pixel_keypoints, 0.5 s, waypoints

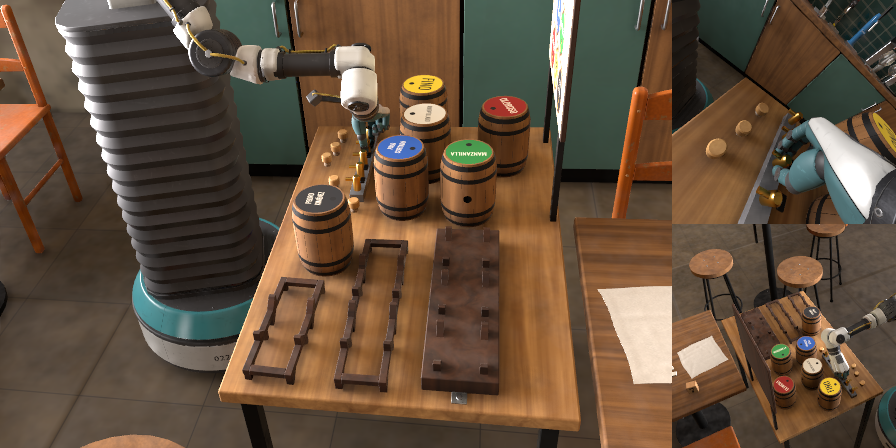R 70 -181 1682, 9 79 61, 19 -61 77, 10, tips 15 33 124, 24 57 125, 6 58 125, -10 40 65, -21 39 59. Base. Camera 918, -10 -79 -60

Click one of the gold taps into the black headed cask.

R525313500528385502530378498t501512497i499495498m500494498r500500494l501500496 B500500500
